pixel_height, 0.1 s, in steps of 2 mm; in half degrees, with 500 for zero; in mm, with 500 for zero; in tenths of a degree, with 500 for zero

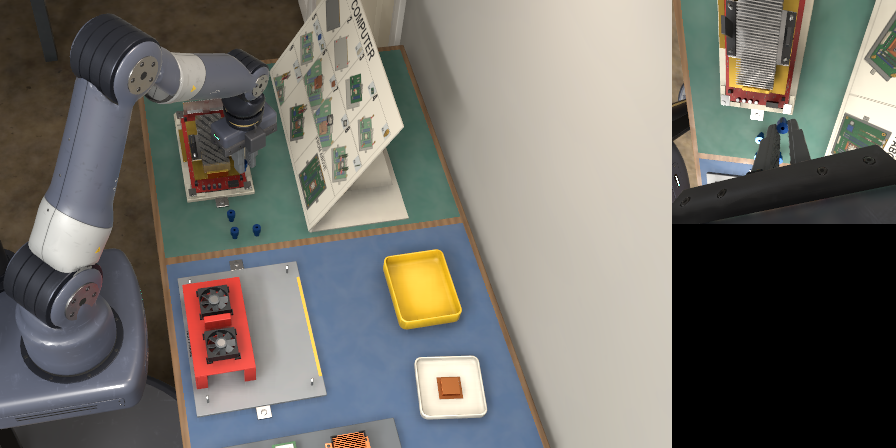R -88 1361 1144, 0 100 0, 79 0 61, 14. Base. Camera 2269, 5 80 60, 100 -6 0

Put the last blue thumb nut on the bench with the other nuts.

R248177454500528500496 B500500500
